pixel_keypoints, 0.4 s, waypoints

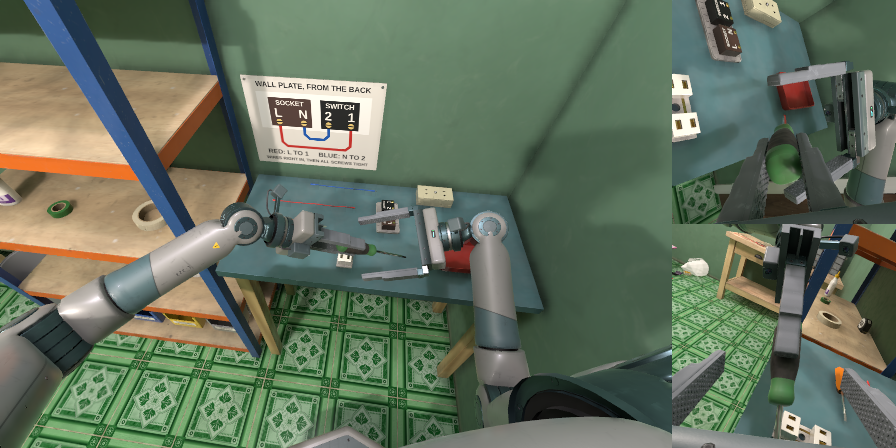R 69 55 710, -95 16 26, -3 -90 44, 128. L 43 53 702, 84 21 49, 53 -40 -75, 29. Base. Head -17 49. Camera 723, 0 -65 -76

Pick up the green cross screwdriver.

R612515482559569488556481492 L470518497522528504512537493 B500500500
